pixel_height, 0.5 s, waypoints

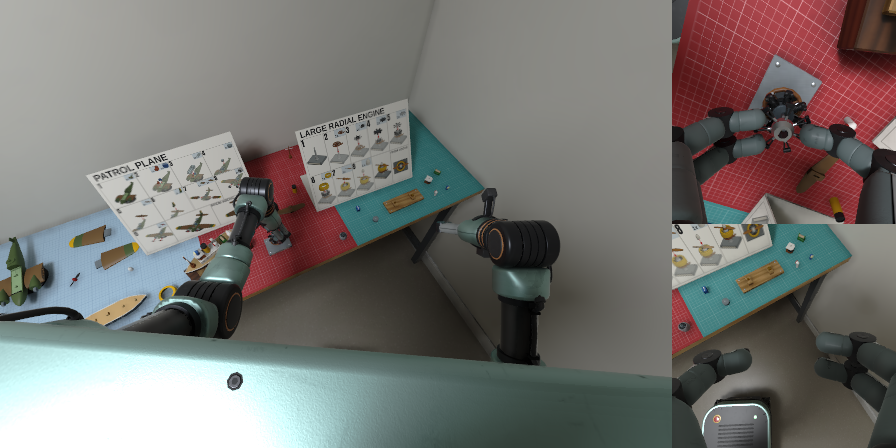R 296 545 317, 10 80 60, 99 -8 -6, 48, tips 0 -34 129, 12 32 130, -12 31 131. L -205 785 424, -2 100 2, -79 -3 62, 26, tips 0 21 129, 12 -22 130, -12 -22 130. Base. Camera 863, 0 86 51, 100 0 0

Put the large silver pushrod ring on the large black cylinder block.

R462224318500500500499t500500500i500500500m500500500 L274234066500500500485t500498499i500502499m500502499 B500500500
